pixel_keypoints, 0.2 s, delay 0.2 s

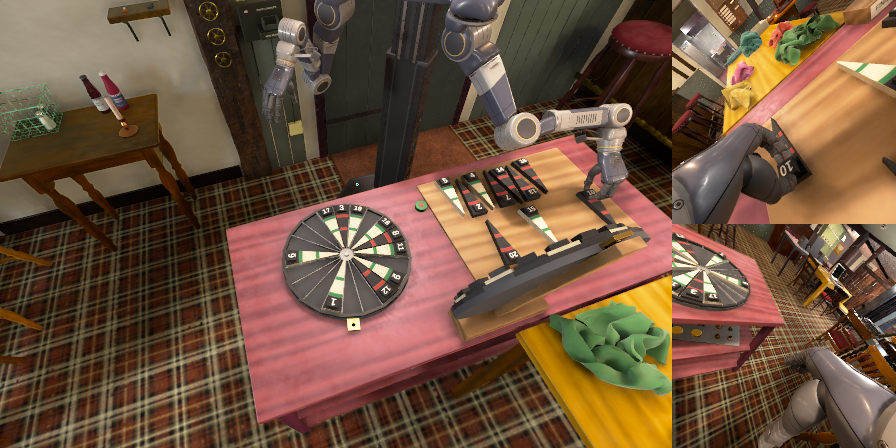R -173 -387 1140, 3 58 82, -50 72 -49, 96, tips 15 -12 123, 21 106 124, 4 106 125, -13 107 122, -28 104 102. L 826 -105 1081, 3 58 82, -23 -79 57, 21, tips 15 -30 124, 24 -66 125, 6 -66 126, -10 -40 63, -21 -39 57. Base. Camera 887, -3 -58 -82

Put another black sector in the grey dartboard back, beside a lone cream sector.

R443281500458316500439344500 L782400476755437475760446482t502478492i499512496m499513495r500500496l500500497 B500500500
